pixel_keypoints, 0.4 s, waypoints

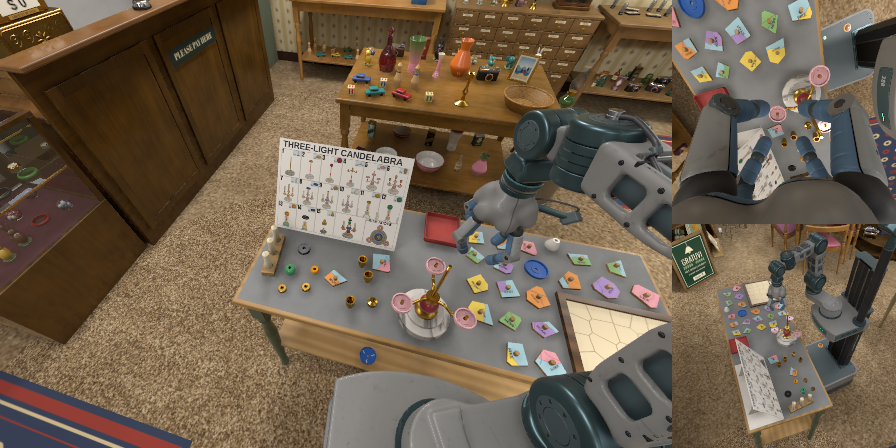R 307 40 612, 0 64 76, -97 20 -17, 58, tips 0 -38 157, 38 0 157, 0 39 158, -39 0 158. Base. Head 8 50. Camera 788, 0 -64 -77

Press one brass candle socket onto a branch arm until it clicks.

R633419596630472587600488578t500500500i501500500m500500500r499500500 B500500500 E499500
